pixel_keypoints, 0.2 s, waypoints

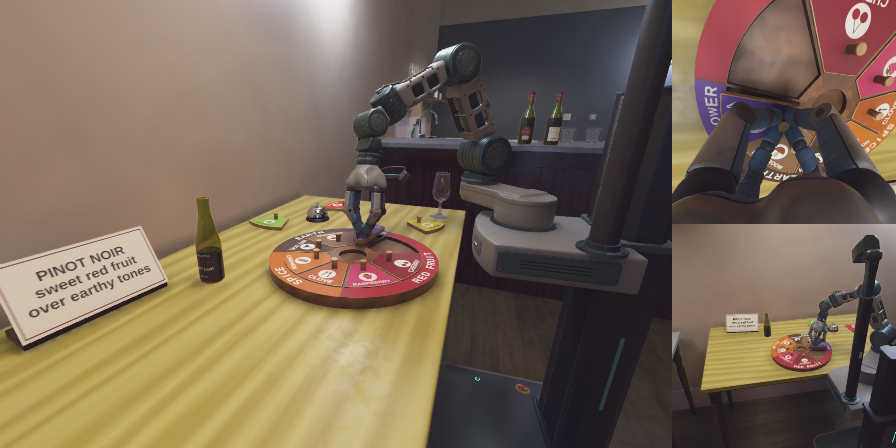R 73 6 864, -6 99 9, -89 -1 -45, 9, tips 0 -15 157, 14 0 158, 0 13 157, -15 0 157. Base. Camera 342, 0 -95 -31

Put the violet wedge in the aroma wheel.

R530437512529505500523504504t500510495i483501491m498484491r511501494 B500500500
